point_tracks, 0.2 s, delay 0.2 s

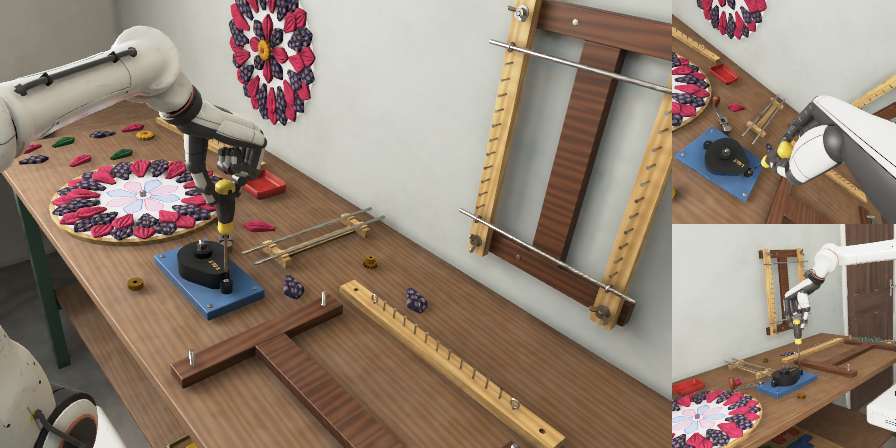R -194 -57 1046, -5 83 55, 72 -36 60, 12, tips 24 43 176, 22 89 178, 9 64 89, -14 62 79, -31 59 72. Base. Camera 1524, 5 -86 -50
0: (219.8, 126.6, 0.980)
1: (215.8, 193.1, 1.036)
2: (231.2, 187.1, 1.056)
3: (0.024, 0.043, 0.176)
4: (0.022, 0.089, 0.178)
5: (0.009, 0.064, 0.089)
6: (-0.014, 0.062, 0.079)
7: (-0.031, 0.059, 0.072)
base: (0.000, 0.000, 0.000)

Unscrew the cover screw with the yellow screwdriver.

0: (217.1, 121.8, 0.976)
1: (216.6, 187.4, 1.038)
2: (228.2, 185.8, 1.044)
3: (0.026, 0.078, 0.163)
4: (0.029, 0.053, 0.163)
6: (-0.014, 0.061, 0.080)
7: (-0.030, 0.059, 0.073)
